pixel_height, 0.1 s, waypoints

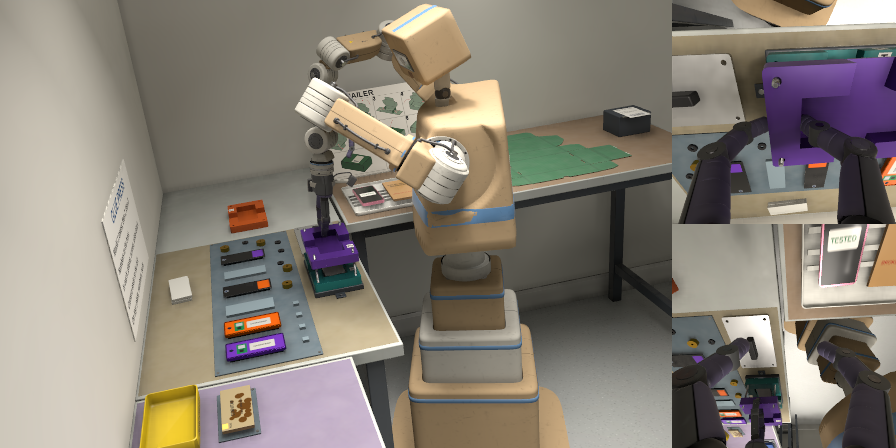R -83 626 2000, 2 97 -24, 100 0 7, 68, tips 0 -43 146, 0 42 147. L -124 714 1673, -11 99 -7, 19 -4 -98, 25, tips 0 21 146, 0 -20 145. Base. Camera 810, -5 39 92, 99 12 0

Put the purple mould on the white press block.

R334154184500499501501t500500500i500500500 L322228094498501500485t500472486i500536482 B500500501
